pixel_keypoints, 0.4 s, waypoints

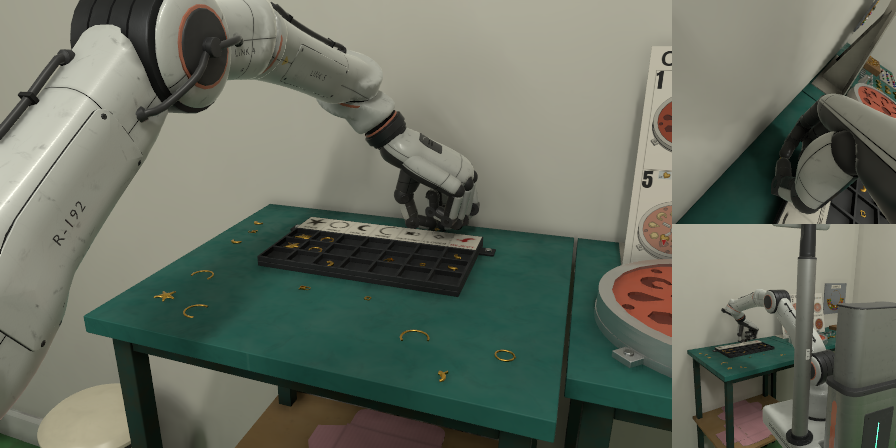R 169 14 962, 6 87 49, 98 3 -18, 0, tips 24 55 154, 26 76 157, 9 63 94, -14 59 84, -30 58 76. Base. Camera 1198, -2 -94 -34

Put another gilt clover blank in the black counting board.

R602400493593500494608500492t501502499i501498498m500500503r500500501l501499500 B500500500
